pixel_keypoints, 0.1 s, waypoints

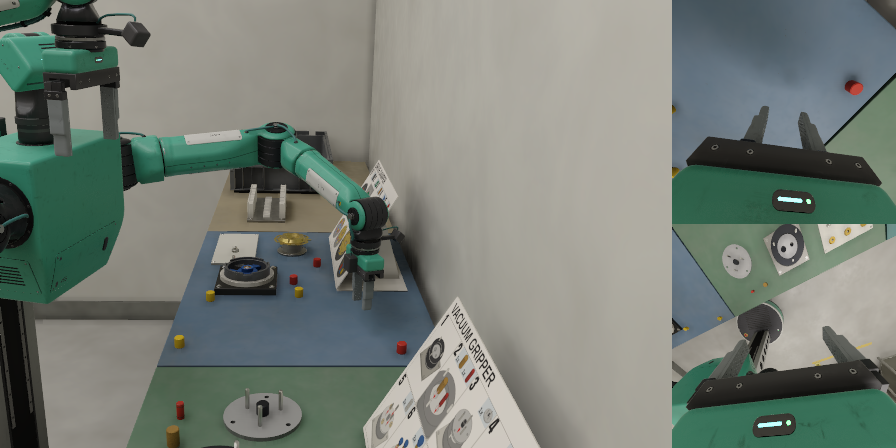R -340 -118 950, -3 95 31, -21 30 -93, 110. L 60 175 1595, -5 95 31, 38 31 -87, 44. Base. Camera 743, 3 -95 -31

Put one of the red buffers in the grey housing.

R246237501 L544549477546632476536614478 B500500500
